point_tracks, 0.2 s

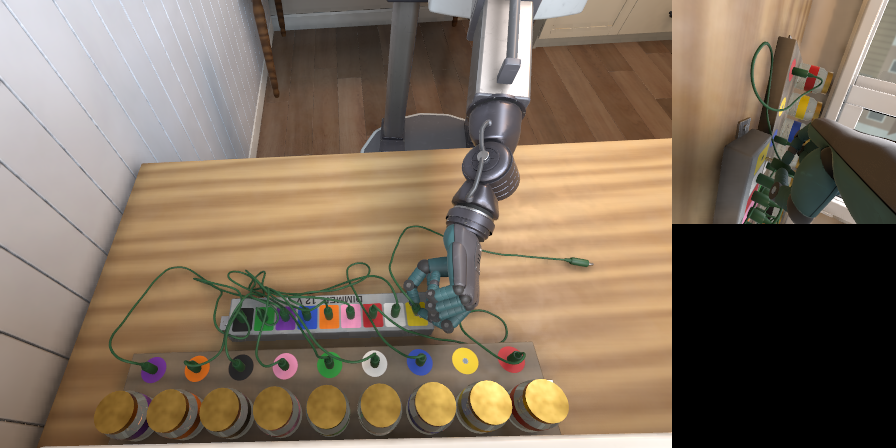R 107 126 536, -80 54 24, 36 77 -53, 0, tips 18 36 105, 20 56 104, 7 32 70, -8 29 64, -17 31 56. Base. Camera 582, -5 -56 -83
0: (485.1, 267.7, 0.507)
1: (406.6, 304.6, 0.541)
2: (413.0, 317.0, 0.530)
3: (0.018, 0.036, 0.105)
4: (0.020, 0.056, 0.104)
5: (0.007, 0.032, 0.070)
6: (-0.008, 0.029, 0.064)
7: (-0.017, 0.031, 0.056)
base: (0.000, 0.000, 0.000)

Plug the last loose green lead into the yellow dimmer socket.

0: (484.6, 268.7, 0.509)
1: (406.4, 305.3, 0.543)
2: (412.9, 317.7, 0.533)
3: (0.019, 0.046, 0.098)
4: (0.021, 0.046, 0.097)
5: (0.007, 0.033, 0.069)
6: (-0.008, 0.029, 0.063)
7: (-0.017, 0.031, 0.058)
